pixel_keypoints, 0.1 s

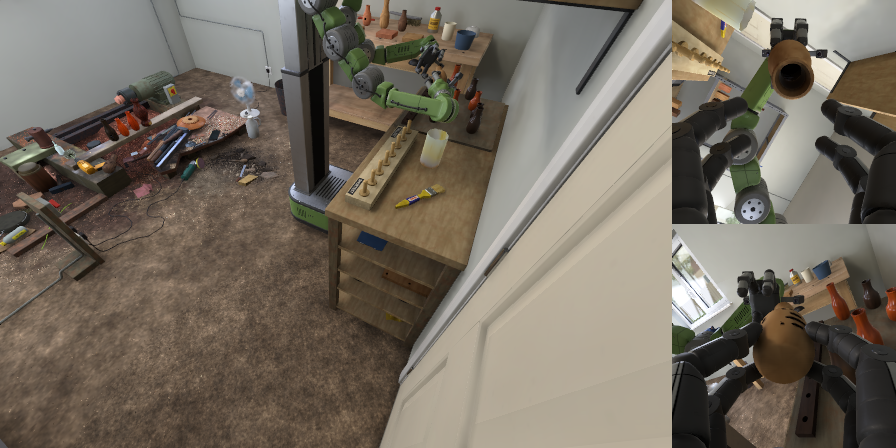R 418 -575 1128, 19 -73 66, 84 46 27, 32, tips 19 -24 145, 18 25 146, -18 23 145, -18 -24 146. L 404 -685 1203, -19 73 -66, 51 -50 -70, 61, tips 19 38 147, 18 -38 147, -18 -38 147, -18 37 146. Base. Camera 1514, 1 -66 -75

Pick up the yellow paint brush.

R604304501599281503606290499t499531485i501456476m501459477r501543477 L591248501598251505586272498t500500500i500500500m500500500r500500500 B502490500
